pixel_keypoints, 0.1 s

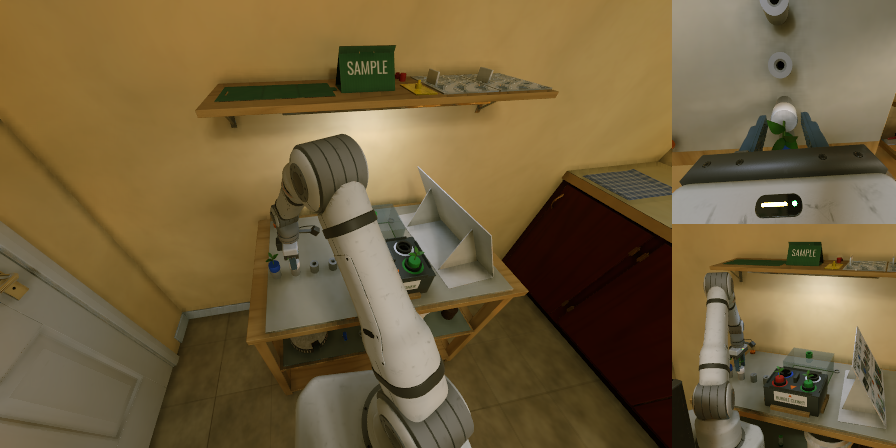R -153 131 836, -1 73 69, 18 67 -71, 48. Base. Camera 750, 0 -74 -68

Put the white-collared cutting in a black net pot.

R453521507457545501457564511 B500500500
